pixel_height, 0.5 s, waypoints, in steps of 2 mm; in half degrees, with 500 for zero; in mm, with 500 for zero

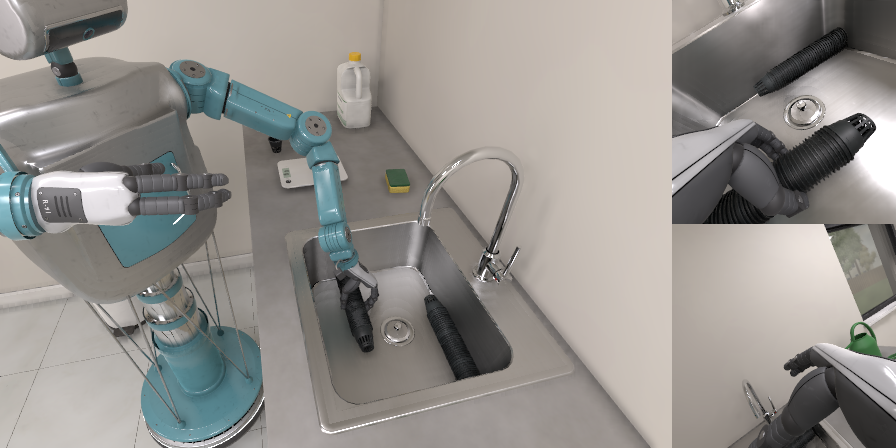R -178 231 358, 56 31 77, 83 -15 -54, 96, tips 15 -12 123, 21 106 124, 4 106 125. L 49 815 617, -24 93 -27, -93 -30 -20, 51, tips 15 -12 125, 21 -78 125, 4 -78 125. Camera 1589, 0 65 76, 100 1 0

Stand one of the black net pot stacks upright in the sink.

L356300396515518502485t501486499i500510499m500505499
